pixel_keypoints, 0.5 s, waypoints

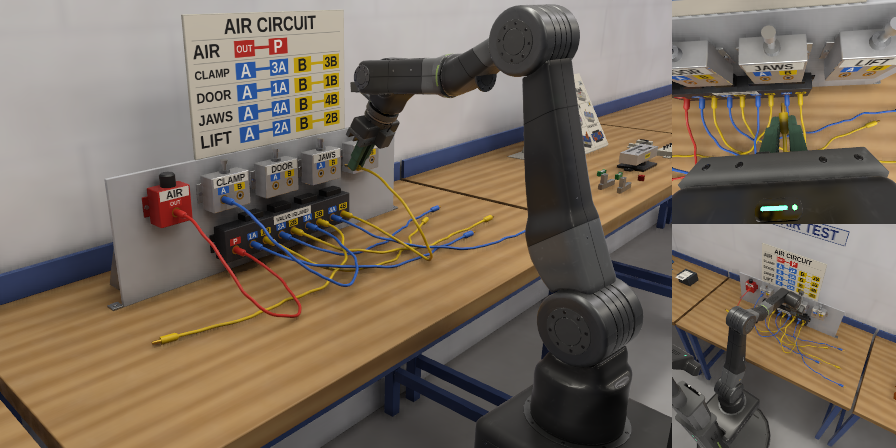R 46 -135 1403, -36 71 60, 67 -25 70, 12. Base. Camera 555, -1 -94 -34

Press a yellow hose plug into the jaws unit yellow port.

R530355527507418531513416524 B500500500
